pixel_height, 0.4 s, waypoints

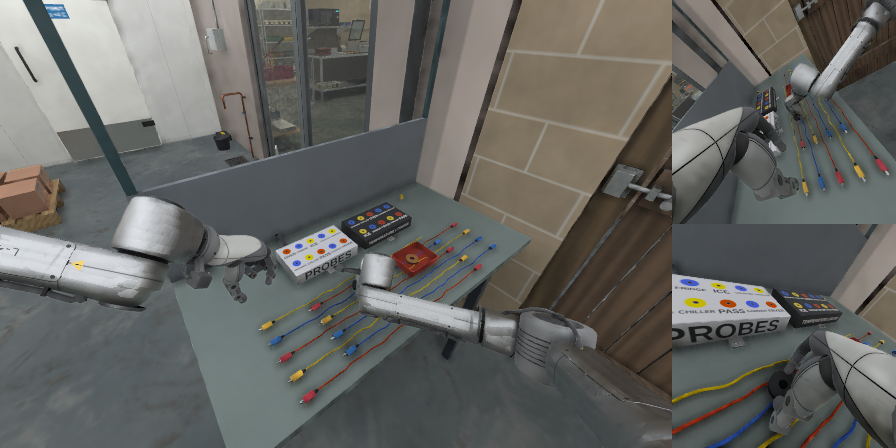R 74 669 575, -20 98 7, 28 -1 96, 22, tips 15 23 122, 17 76 123, 7 47 69, -11 45 61. L -160 433 363, 0 100 0, -66 0 -75, 27, tips 14 -21 134, 16 -81 135, 7 -47 80, -11 -44 71. Base. Head -4 37. Camera 674, 0 60 80, 100 0 0

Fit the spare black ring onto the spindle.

R359276050500496500486t500506499i500495499m500502499r500501499 L255287242500500500499t500500500i500500500m500500500r500500499 B500500500
